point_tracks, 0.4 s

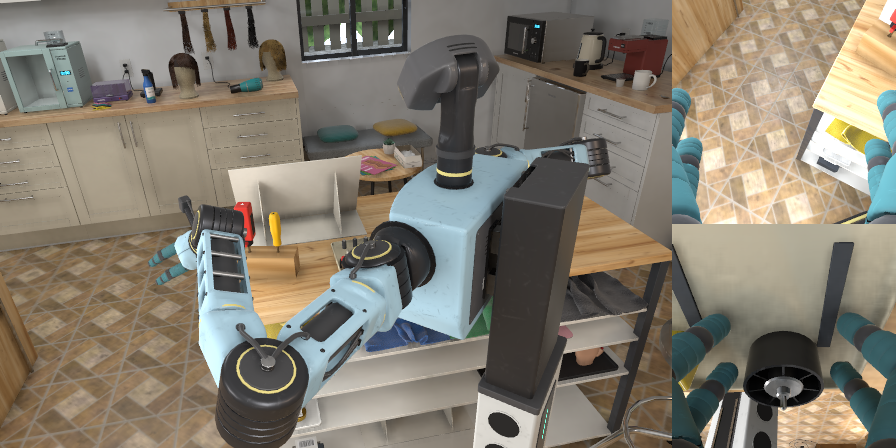R 408 96 1424, 11 97 22, 98 -13 13, 66, tips 19 -41 131, 19 41 131, -19 41 131, -19 -41 131. L -279 66 944, -44 27 86, 80 -32 51, 112, tips 19 66 131, 19 -66 131, -19 -66 131, -19 66 131. Base. Camera 793, -6 -89 -46
0: (473.5, 215.7, 1.398)
1: (461.4, 258.0, 1.418)
2: (489.2, 253.8, 1.429)
3: (0.019, -0.041, 0.131)
4: (0.019, 0.041, 0.131)
5: (-0.019, 0.041, 0.131)
6: (-0.019, -0.041, 0.131)
10: (203.2, 242.8, 0.841)
11: (221.3, 245.6, 0.978)
12: (156.5, 270.1, 0.910)
13: (0.019, 0.066, 0.131)
14: (0.019, -0.066, 0.131)
15: (-0.019, -0.066, 0.131)
16: (-0.019, 0.066, 0.131)
base: (0.000, 0.000, 0.000)

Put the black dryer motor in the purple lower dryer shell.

0: (473.4, 216.3, 1.398)
1: (461.1, 258.6, 1.419)
2: (489.1, 254.3, 1.430)
5: (-0.019, 0.029, 0.131)
6: (-0.019, -0.029, 0.131)
10: (203.2, 242.8, 0.841)
11: (221.3, 245.7, 0.978)
12: (156.4, 270.2, 0.910)
